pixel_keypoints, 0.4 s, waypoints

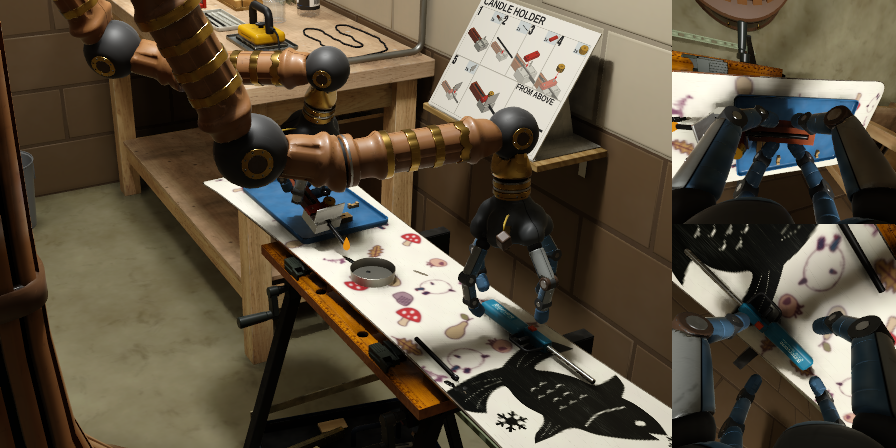R 292 122 1584, 6 94 35, -49 -28 83, 129, tips 0 -76 179, 66 0 178, 0 73 179, -66 0 178. L -67 -70 1889, -18 74 65, -97 -24 0, 34, tips 0 28 177, 27 3 177, -3 -26 177, -26 -4 177. Base. Camera 1654, 0 -90 -44

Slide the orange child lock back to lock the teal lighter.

R673501497703627496645578499t500498500i510500501m500504500r490500501 L475374500456442500475449500t498487493i485486492m513517490r516516491 B500500500
